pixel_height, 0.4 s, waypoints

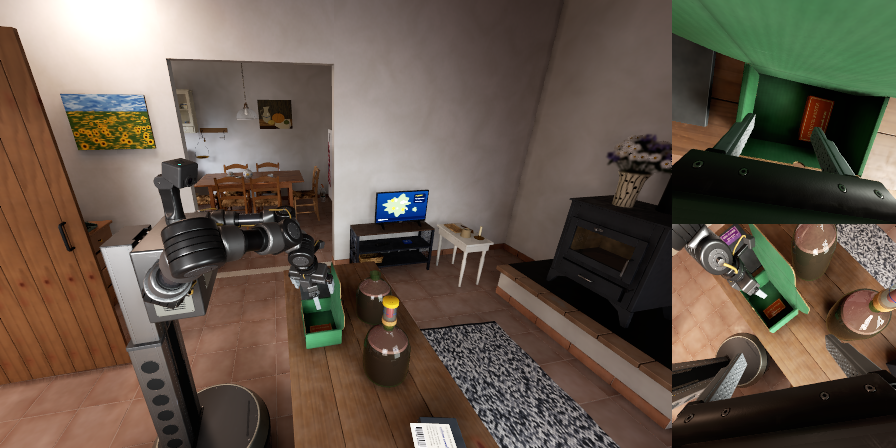R -72 544 801, 12 88 46, 97 0 -25, 110. L -86 812 1082, 21 98 4, 20 0 -98, 78. Base. Camera 930, 0 37 93, 100 0 0

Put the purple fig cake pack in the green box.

R313286385500500500500 L312282114500501500500 B500500500
